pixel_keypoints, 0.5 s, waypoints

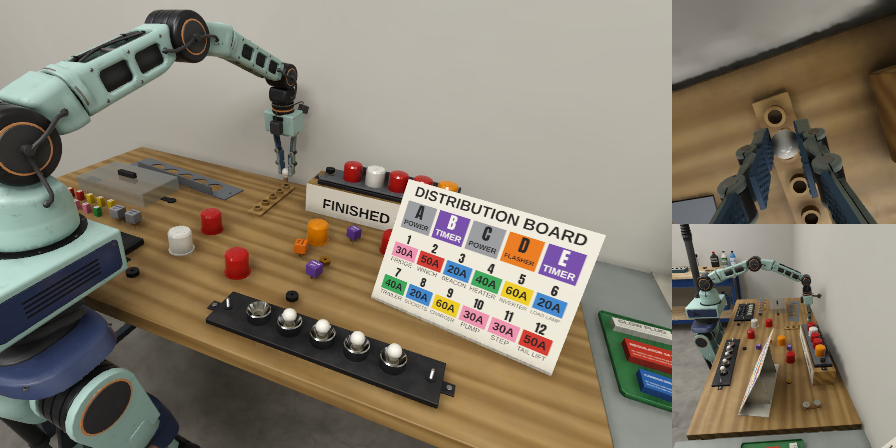R -153 -175 1244, -2 81 59, 90 27 -34, 23. Base. Camera 558, 8 -87 -49

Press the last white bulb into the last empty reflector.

R441386338439445348449450349 B500500500
